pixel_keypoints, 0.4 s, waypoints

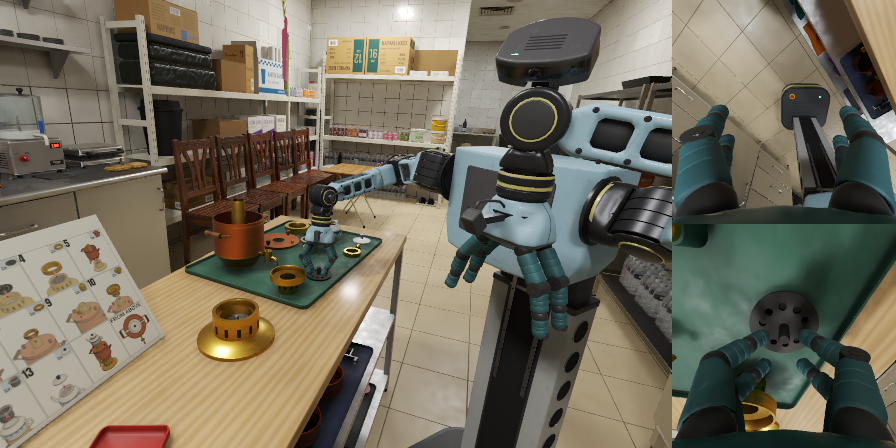R -56 136 1117, -8 99 14, 98 11 -18, 29, tips 19 -23 131, 19 22 131, -19 22 131, -19 -23 131. L 212 95 475, -5 95 31, -49 -29 82, 112, tips 19 66 131, 19 -66 131, -19 -66 131, -19 66 131. Base. Camera 510, 5 -95 -31

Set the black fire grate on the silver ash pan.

R484507500475565499487567501t500505500i500495500m500495500r500505500 L681474500 B500500500
